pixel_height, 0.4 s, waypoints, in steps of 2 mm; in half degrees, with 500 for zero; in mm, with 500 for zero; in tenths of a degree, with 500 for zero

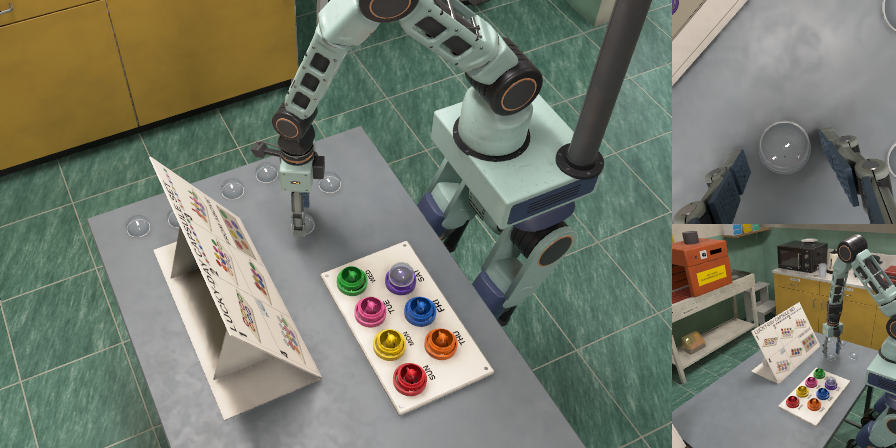R -76 1319 1083, 1 100 0, 8 0 100, 68. Base. Camera 2160, 0 78 62, 100 0 0

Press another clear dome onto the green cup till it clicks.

R301216416500500500500 B500500500
